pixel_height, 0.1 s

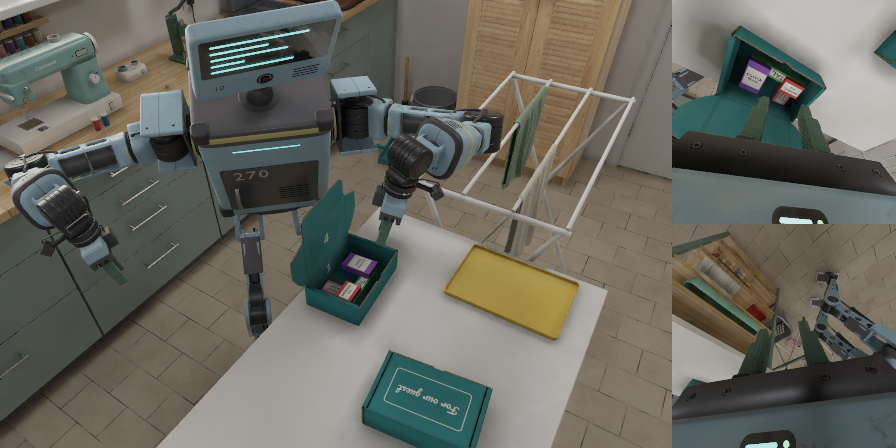R -525 848 827, 24 97 5, -48 8 88, 38. L 78 797 883, -25 97 -3, -19 -8 -98, 38. Base. Camera 998, -2 66 76, 100 4 0

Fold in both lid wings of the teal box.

R118272150 L382232201500500500500 B502495515
